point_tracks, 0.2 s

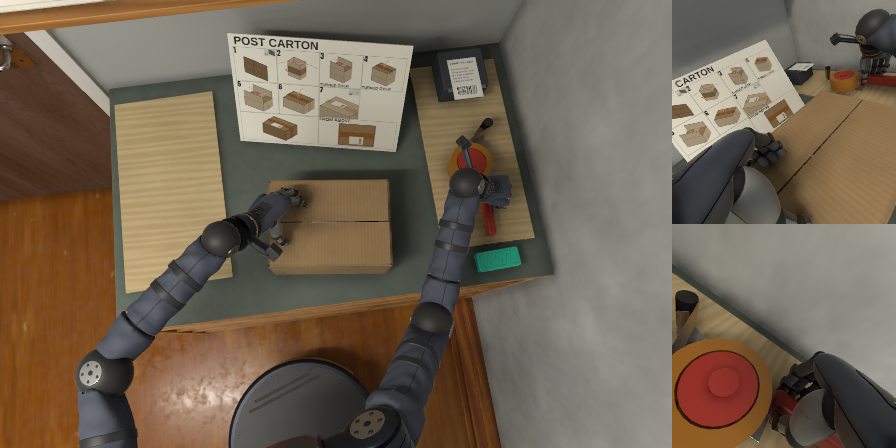R 381 -83 1246, -1 16 99, 99 -14 4, 16, tips 16 32 123, 21 63 124, 4 62 125, -12 63 121, -28 61 109. L -98 -4 1105, 33 29 90, -41 90 -14, 76, tips 18 0 124, 21 -91 126, 4 -91 125, -12 -93 121, -28 -94 108. Base. Camera 2034, 0 -23 -97
0: (499.6, 178.8, 1.128)
1: (476.4, 191.5, 1.246)
2: (490.2, 189.6, 1.247)
3: (0.016, 0.032, 0.123)
4: (0.021, 0.063, 0.124)
5: (0.004, 0.062, 0.125)
6: (-0.012, 0.063, 0.121)
7: (-0.028, 0.061, 0.109)
10: (267.7, 204.5, 0.997)
11: (283.0, 240.6, 1.099)
12: (300.7, 202.4, 1.112)
13: (0.018, 0.000, 0.124)
14: (0.021, -0.091, 0.126)
15: (0.004, -0.091, 0.125)
16: (-0.012, -0.093, 0.121)
17: (-0.028, -0.094, 0.108)
base: (0.000, 0.000, 0.000)

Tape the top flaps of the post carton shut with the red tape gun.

0: (499.7, 178.4, 1.129)
1: (479.2, 190.8, 1.247)
2: (487.5, 189.7, 1.248)
3: (0.018, 0.060, 0.111)
4: (0.021, 0.049, 0.119)
5: (0.005, 0.051, 0.120)
6: (-0.012, 0.061, 0.120)
7: (-0.027, 0.059, 0.109)
10: (268.7, 205.0, 1.004)
11: (284.0, 240.4, 1.105)
12: (301.1, 203.9, 1.118)
13: (0.015, -0.003, 0.124)
17: (-0.028, -0.094, 0.107)
